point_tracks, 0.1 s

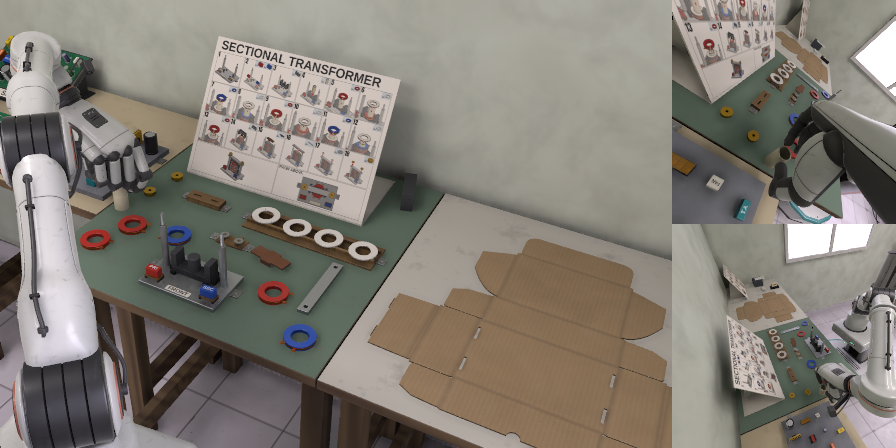R -438 -70 1517, -4 82 58, 90 28 -33, 20, tips 24 37 154, 24 96 157, 9 62 105, -14 57 94, -30 55 84. Base. Camera 899, 5 -81 -58
0: (109.6, 135.7, 1.447)
1: (109.6, 185.7, 1.523)
2: (125.7, 190.9, 1.510)
3: (0.024, 0.037, 0.154)
4: (0.024, 0.096, 0.157)
5: (0.009, 0.062, 0.105)
6: (-0.014, 0.057, 0.094)
7: (-0.030, 0.055, 0.084)
base: (0.000, 0.000, 0.000)

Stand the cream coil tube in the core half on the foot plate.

0: (110.0, 138.9, 1.452)
1: (110.0, 188.5, 1.528)
2: (126.0, 193.8, 1.514)
3: (0.023, 0.037, 0.155)
5: (0.008, 0.062, 0.105)
6: (-0.014, 0.057, 0.093)
7: (-0.030, 0.056, 0.084)
